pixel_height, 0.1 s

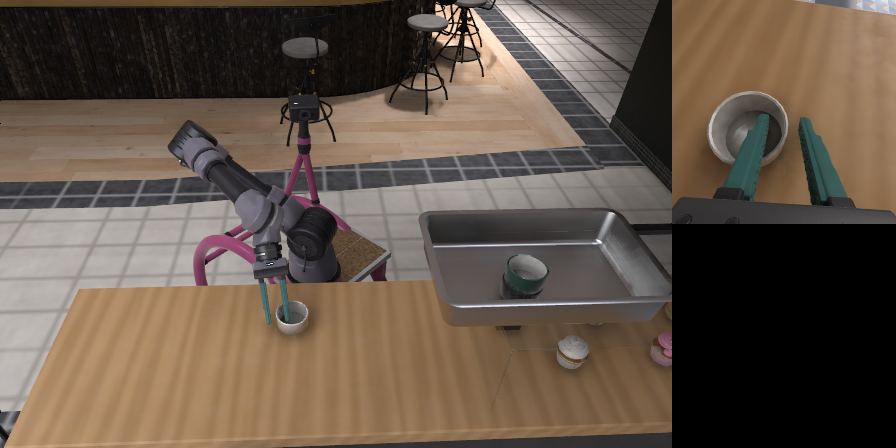R -127 940 807, 17 68 -71, -98 5 -19, 32. Camera 973, 1 63 78, 100 -1 0

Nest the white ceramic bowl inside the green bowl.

R277317033500500500468
